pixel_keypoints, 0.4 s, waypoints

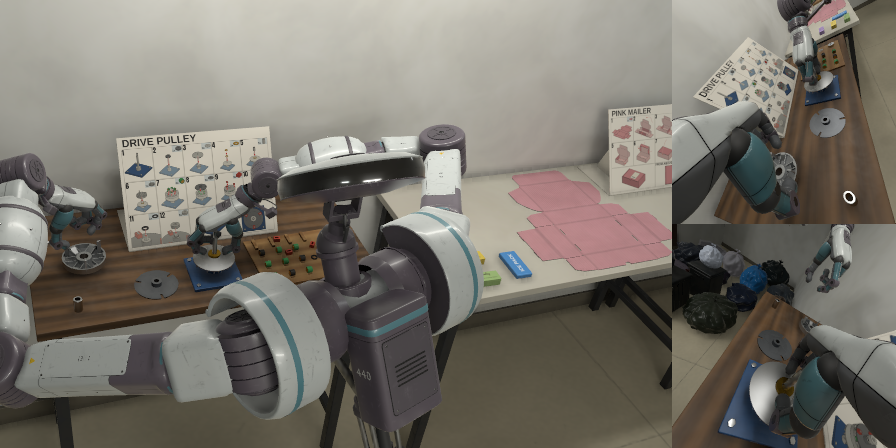R -317 76 1969, -18 81 56, -95 0 -30, 21, tips 24 29 133, 25 87 135, 9 54 92. L -614 36 1808, -13 80 59, -61 40 -69, 33, tips 23 -20 142, 24 -92 136, 8 -55 93. Camera 1326, 13 -80 -59

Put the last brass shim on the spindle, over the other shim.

R382486500386542500370542500t500500500i500500500m500501504 L240460500236526502251516497t500489492i500507499m500500500
